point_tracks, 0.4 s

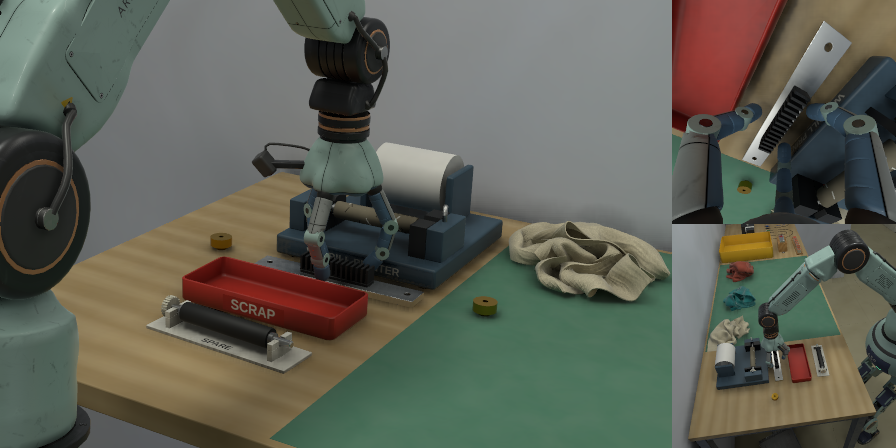R 2 42 1326, -4 95 32, 47 -27 84, 58, tips 0 -37 147, 32 19 147, -32 19 147. Base. Camera 519, 4 -94 -34
0: (341.3, 160.4, 1.288)
1: (321.2, 268.0, 1.293)
2: (352.0, 248.7, 1.359)
3: (0.000, -0.037, 0.147)
4: (0.032, 0.019, 0.147)
5: (-0.032, 0.019, 0.147)
base: (0.000, 0.000, 0.000)

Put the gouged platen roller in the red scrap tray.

0: (341.7, 151.2, 1.284)
1: (322.0, 258.9, 1.291)
2: (351.9, 240.6, 1.354)
3: (0.000, -0.036, 0.147)
4: (0.031, 0.018, 0.147)
5: (-0.031, 0.018, 0.147)
